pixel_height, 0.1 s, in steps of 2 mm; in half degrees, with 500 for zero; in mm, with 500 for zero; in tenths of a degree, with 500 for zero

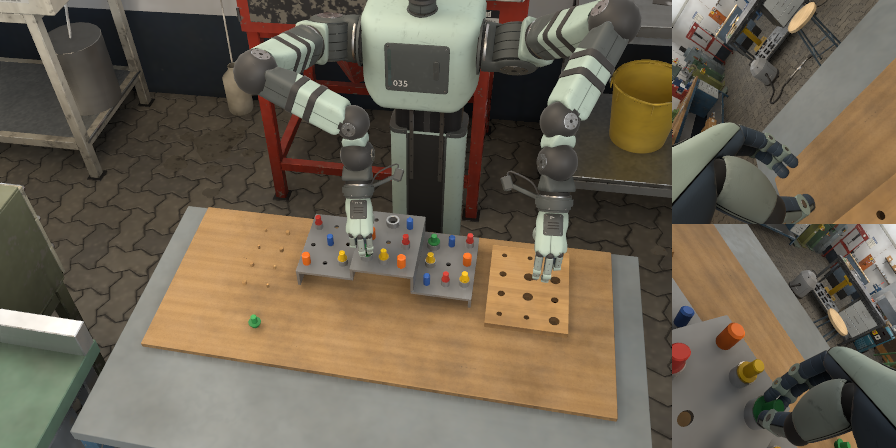R -19 1134 1047, 1 100 -1, -7 -1 -100, 6, tips 13 27 105, 20 45 105, 5 46 105, -8 36 49. L 304 1049 898, -1 100 0, 14 0 99, 26, tips 12 -19 104, 20 -58 105, 5 -59 105, -8 -34 55. Base. Camera 2103, -5 71 70, 100 7 0

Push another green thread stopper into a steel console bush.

R365248483501500500494t500502500i499498499m500499500r500500500 L539268526500500500501t500500500i500499500m500501500r500500500 B500500500
